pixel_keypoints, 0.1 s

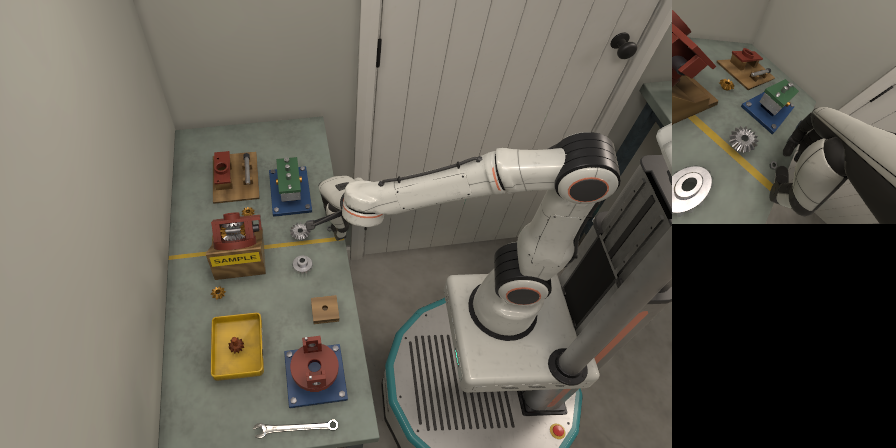R -7 -2 1392, -2 55 83, -30 -80 52, 9, tips 24 45 154, 25 89 156, 9 62 105, -14 57 94, -30 56 84. Base. Camera 1147, 0 -59 -81

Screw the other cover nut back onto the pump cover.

R496457503498508502493490504t500500500i500500500m500500500l500500500 B500500500
